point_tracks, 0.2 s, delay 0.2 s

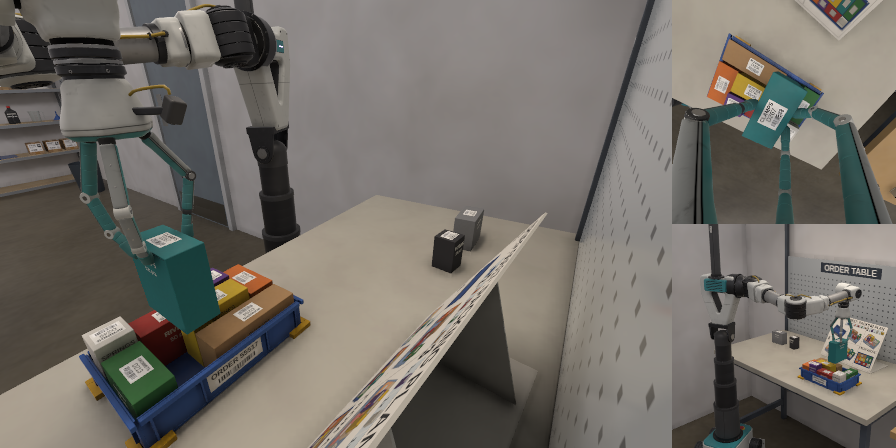R -245 33 412, 4 91 41, -60 35 -72, 45, tips 0 -50 200, 16 10 200, -14 11 200. Base. Camera 432, -4 -91 -41
0: (119.3, 156.7, 0.362)
1: (172.6, 238.4, 0.435)
2: (121.6, 258.4, 0.388)
3: (0.000, -0.050, 0.200)
4: (0.016, 0.010, 0.200)
5: (-0.014, 0.011, 0.200)
base: (0.000, 0.000, 0.000)

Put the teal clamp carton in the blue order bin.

0: (101.1, 171.1, 0.354)
1: (152.8, 254.8, 0.420)
2: (111.0, 271.6, 0.385)
3: (0.000, -0.028, 0.197)
4: (0.005, -0.008, 0.194)
5: (-0.005, 0.000, 0.196)
